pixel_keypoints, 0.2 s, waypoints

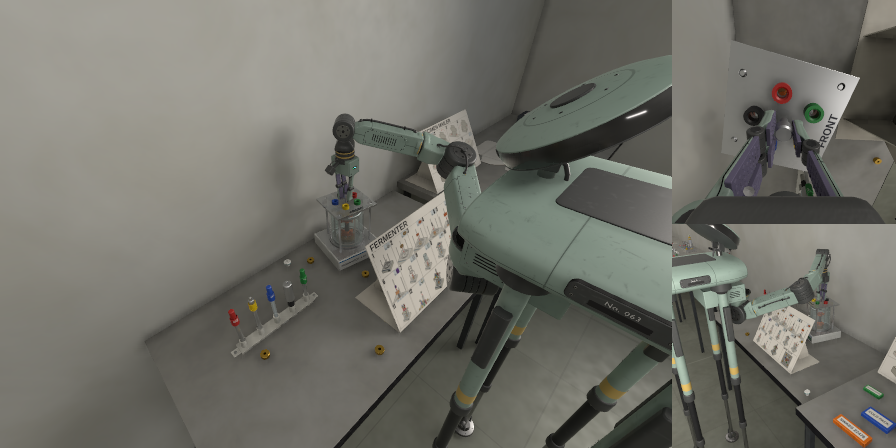R 37 -107 1125, 5 79 61, 71 41 -58, 20. Base. Camera 862, -4 -79 -61

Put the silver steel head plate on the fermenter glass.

R508410502506453499512457505 B500500500
